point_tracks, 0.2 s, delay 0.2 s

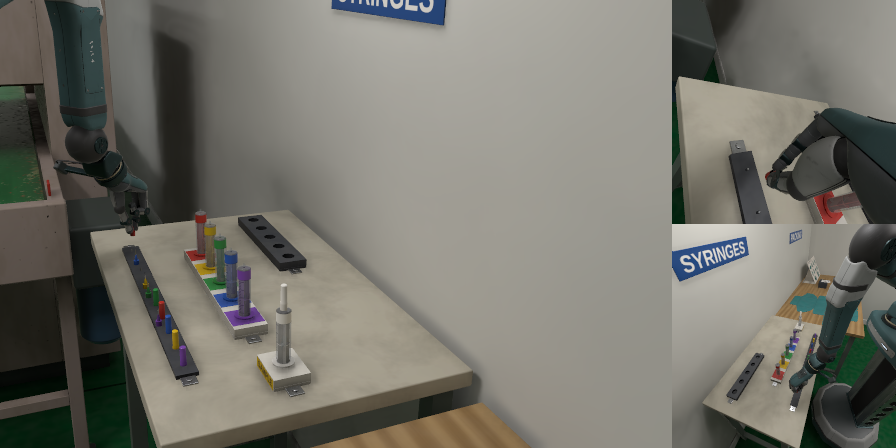R -433 4 1461, -3 93 36, 45 -31 84, 0, tips 15 40 124, 17 56 126, 6 44 70. Base. Camera 597, 3 -94 -34
0: (126.3, 170.6, 1.419)
1: (127.6, 226.4, 1.453)
2: (134.2, 223.5, 1.470)
3: (0.015, 0.040, 0.124)
4: (0.017, 0.056, 0.126)
5: (0.006, 0.044, 0.070)
base: (0.000, 0.000, 0.000)

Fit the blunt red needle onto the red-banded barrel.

0: (147.1, 139.3, 1.385)
1: (150.1, 196.7, 1.423)
2: (157.3, 193.8, 1.439)
3: (0.015, 0.042, 0.124)
4: (0.016, 0.053, 0.125)
